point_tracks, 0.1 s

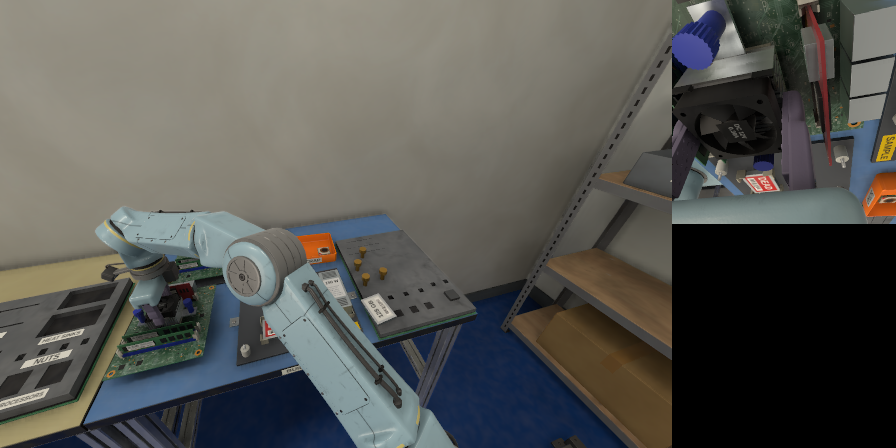R -407 178 586, 0 85 53, -28 -51 81, 58. Camera 527, 0 -85 -53
0: (145.4, 258.7, 0.522)
1: (161.2, 309.9, 0.554)
2: (170.6, 285.2, 0.618)

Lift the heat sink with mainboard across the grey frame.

0: (147.6, 261.9, 0.529)
1: (163.4, 311.0, 0.563)
2: (171.5, 289.4, 0.620)
